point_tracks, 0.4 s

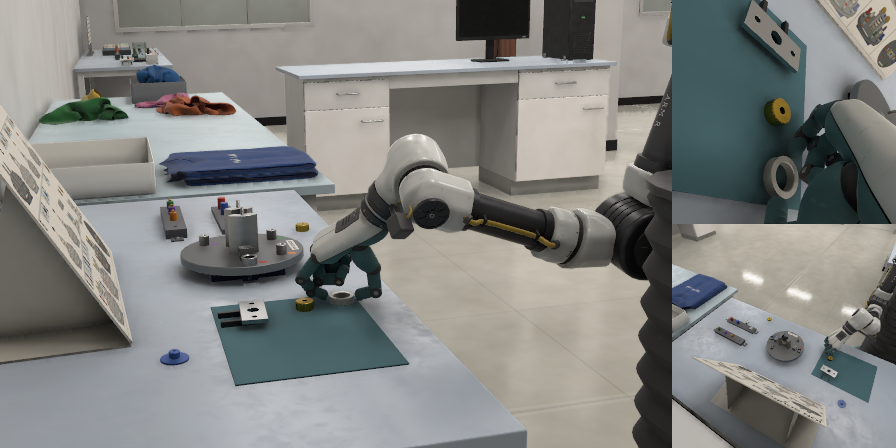R 8 106 1212, 5 87 50, -99 0 10, 22, tips 17 21 107, 17 73 107, 6 43 74, -10 40 66, -22 39 59. Base. Camera 407, -2 -97 -25
0: (336.6, 224.4, 1.152)
1: (356.0, 299.5, 1.209)
2: (326.1, 299.2, 1.214)
3: (0.017, 0.021, 0.107)
4: (0.017, 0.073, 0.107)
5: (0.006, 0.043, 0.074)
6: (-0.010, 0.040, 0.066)
7: (-0.022, 0.039, 0.059)
base: (0.000, 0.000, 0.000)

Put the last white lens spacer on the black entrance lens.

0: (336.6, 226.1, 1.152)
1: (353.4, 301.1, 1.210)
2: (328.5, 300.8, 1.214)
3: (0.018, 0.026, 0.107)
4: (0.018, 0.068, 0.107)
5: (0.006, 0.043, 0.073)
7: (-0.021, 0.039, 0.058)
